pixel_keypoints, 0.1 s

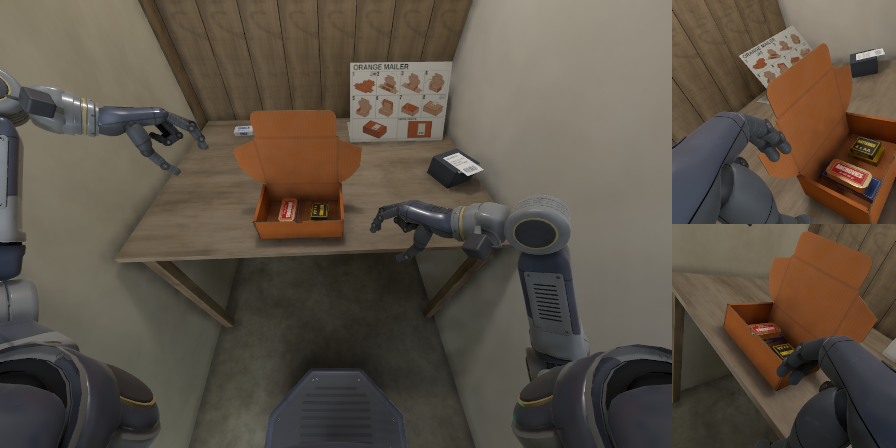R 113 37 475, -43 58 69, -57 -77 28, 64, tips 15 7 124, 24 86 126, 7 86 126, -10 40 66, -21 39 60. L -318 -146 479, 43 56 71, -53 79 -30, 62, tips 15 -8 124, 24 -85 126, 6 -85 126, -10 -40 66, -21 -39 59. Base. Head 0 50. Camera 540, 0 -64 -77

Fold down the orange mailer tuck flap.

R589482539564557531537508533t500500500i500500500m500500500r500500500l501500499 L299336540344428536368392530t500500500i500501500m500500500r500500500l500499499 B500500500
